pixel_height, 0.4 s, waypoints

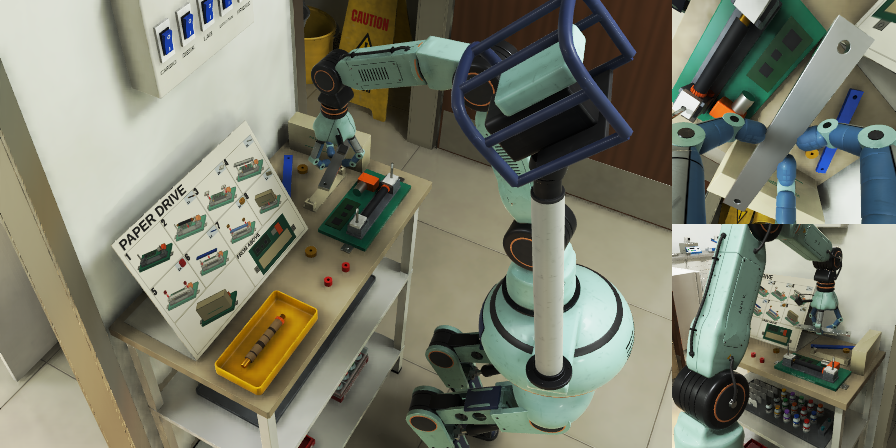R -9 1151 1293, -1 100 0, -95 -1 31, 27, tips 0 -26 133, 15 11 130, -15 12 130. Base. Camera 1272, 0 72 69, 100 0 0

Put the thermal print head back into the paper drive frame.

R369175114500523499486t500507496i497496498m502496498
